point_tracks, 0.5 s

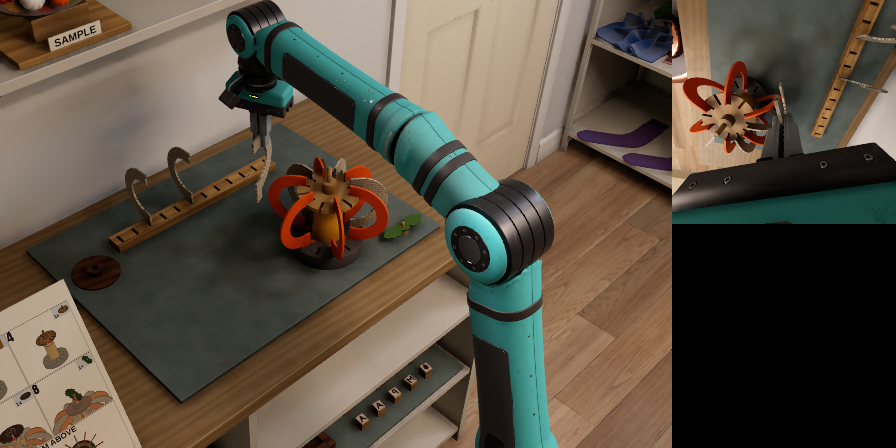R -137 -157 1600, -3 74 67, -94 -25 23, 3. Base. Camera 1176, 3 -76 -65
0: (258.2, 81.8, 1.520)
1: (266.1, 138.8, 1.597)
2: (254.4, 136.0, 1.603)
base: (0.000, 0.000, 0.000)

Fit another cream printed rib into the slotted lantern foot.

0: (307.8, 62.7, 1.451)
1: (312.6, 124.7, 1.525)
2: (306.3, 119.2, 1.538)
